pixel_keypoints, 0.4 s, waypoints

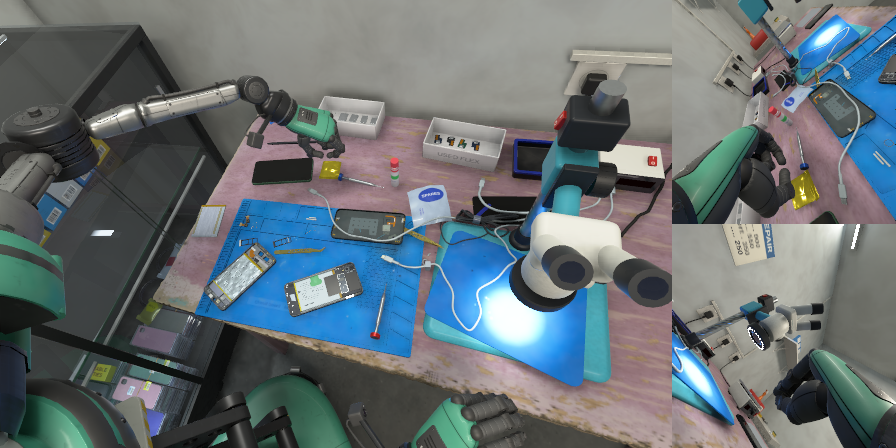R 229 250 496, 94 -10 33, 11 -83 -54, 0, tips 13 40 123, 21 49 125, 4 50 125, -12 51 122, -28 53 109. L -22 -153 821, 19 44 88, -97 -2 22, 0, tips 17 -37 106, 18 -58 108, 6 -43 74, -10 -40 66, -21 -39 59. Camera 694, -15 -52 -84

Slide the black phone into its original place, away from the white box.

R590806499661775501667761496t502503500i501503500m500500500r500500500l500501500 L481384465486446457499444458t500497500i501506499m500500500r500500500l500500500
